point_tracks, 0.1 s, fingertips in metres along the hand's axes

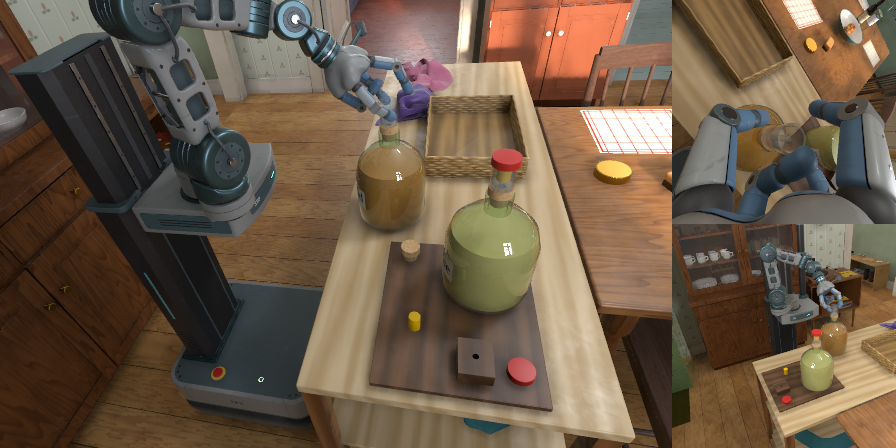R 109 -256 880, 75 48 46, 4 66 -75, 57, tips 0 -38 158, 56 0 158, 0 38 159, 24 0 98. Base. Camera 705, -12 -74 -66
0: (344.7, 69.1, 0.825)
1: (383.1, 97.7, 0.909)
2: (387.7, 113.4, 0.851)
3 thumb: (0.000, -0.038, 0.158)
4 index: (0.056, 0.000, 0.158)
5 middle: (0.000, 0.038, 0.159)
6 ring: (0.024, 0.000, 0.098)
base: (0.000, 0.000, 0.000)

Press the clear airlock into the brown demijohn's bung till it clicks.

0: (344.7, 69.1, 0.825)
1: (383.1, 98.0, 0.908)
2: (387.6, 113.1, 0.852)
3 thumb: (0.000, -0.037, 0.158)
5 middle: (0.000, 0.037, 0.158)
6 ring: (0.024, 0.000, 0.099)
